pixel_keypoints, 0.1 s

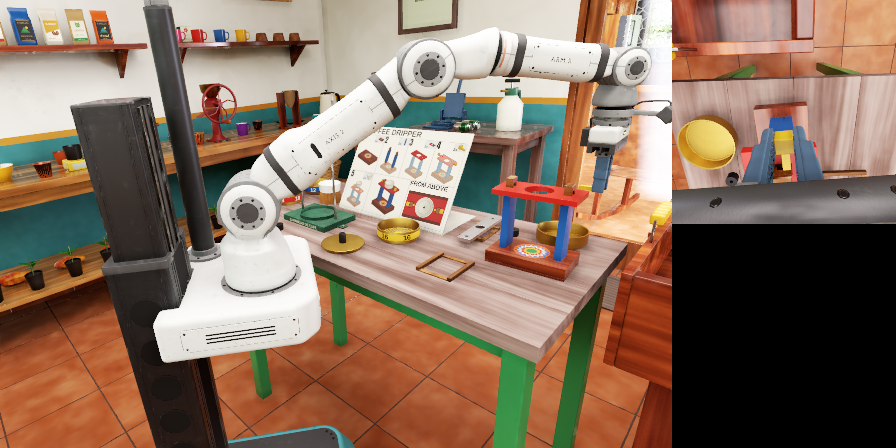R 537 -79 843, 5 93 36, -68 30 -67, 17. Base. Camera 477, -6 -93 -36

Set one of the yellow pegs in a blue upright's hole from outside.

R772356503763442498760447506 B500500500
